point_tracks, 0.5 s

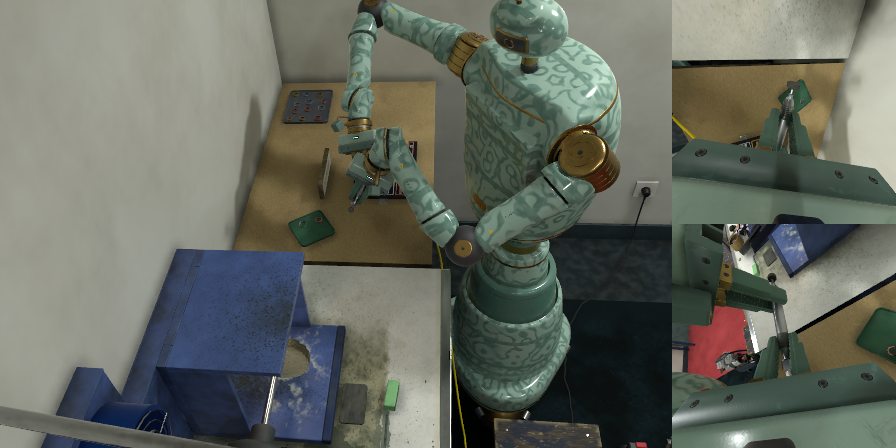R 71 -118 1681, 7 100 -5, -86 9 51, 15. L 54 -69 1635, -34 55 76, -89 -46 -6, 15. Base. Camera 1358, -10 -69 -72
0: (358.8, 132.8, 1.687)
1: (368.0, 177.1, 1.672)
2: (356.1, 178.8, 1.690)
10: (374.0, 166.9, 1.543)
11: (349.9, 192.8, 1.633)
12: (362.1, 199.1, 1.636)
base: (0.000, 0.000, 0.000)

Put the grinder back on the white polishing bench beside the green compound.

0: (358.9, 132.8, 1.687)
1: (372.3, 176.7, 1.667)
2: (352.1, 179.4, 1.698)
10: (373.8, 166.5, 1.542)
11: (352.5, 193.8, 1.633)
12: (359.5, 197.3, 1.635)
